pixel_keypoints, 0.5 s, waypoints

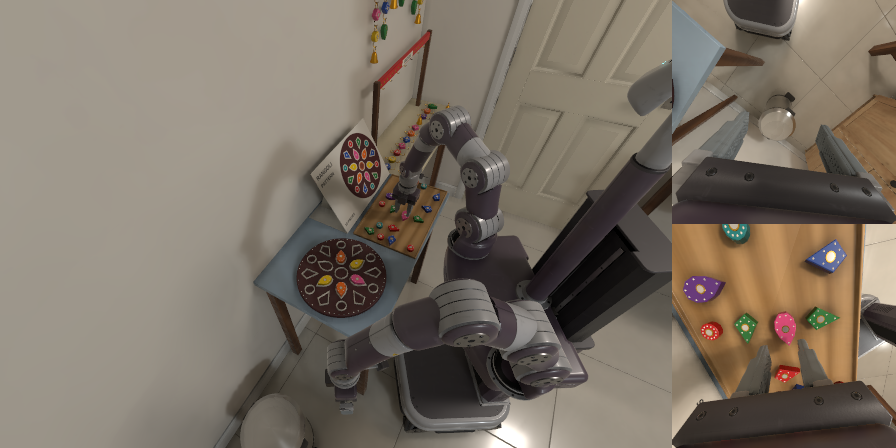R 276 -54 1306, 4 65 76, 86 37 -36, 39. L 26 421 818, 5 65 76, 2 76 -65, 94. Base. Camera 1030, -5 -65 -76

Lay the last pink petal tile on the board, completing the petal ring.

R572445515562473514575480514 L508722501 B500500500
